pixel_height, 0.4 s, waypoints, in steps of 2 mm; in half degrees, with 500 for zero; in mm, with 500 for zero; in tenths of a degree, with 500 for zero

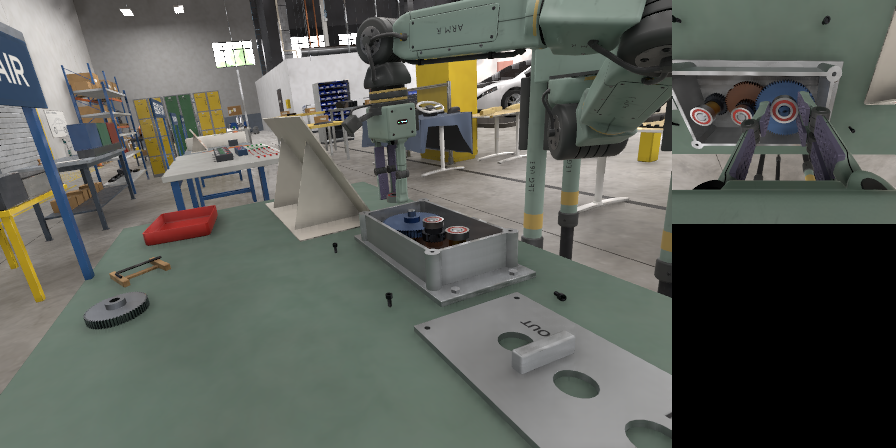R 89 161 660, 0 100 0, -33 0 94, 33. Base. Camera 1139, -4 30 95, 99 12 0

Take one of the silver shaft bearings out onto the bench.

R360201486500500501467 B500500500
